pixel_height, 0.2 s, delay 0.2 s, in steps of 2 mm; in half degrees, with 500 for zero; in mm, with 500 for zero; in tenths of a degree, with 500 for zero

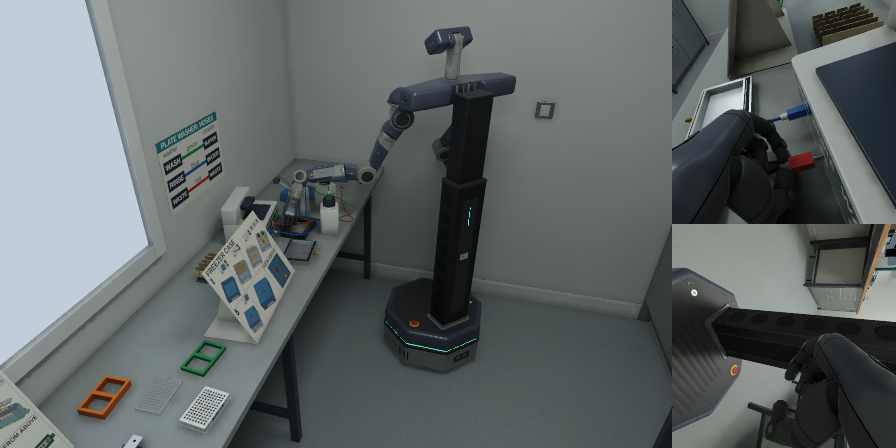R 574 1278 2221, -63 70 -32, 51 6 -86, 13, tips 17 27 106, 17 67 108, 6 43 74, -10 41 66, -22 39 60. L -270 1068 1867, -36 93 0, -1 0 100, 0, tips 16 -37 105, 21 -54 108, 6 -43 67, -10 -40 60, -21 -39 54. Base. Camera 1906, -1 49 87, 100 2 0

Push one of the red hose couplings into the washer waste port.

R447223314500500500499t500500500i500500500m500500500r500500500l501500499 L276222425500493502501t503490495i500510495m500500496r500499497l500499497 B500500500
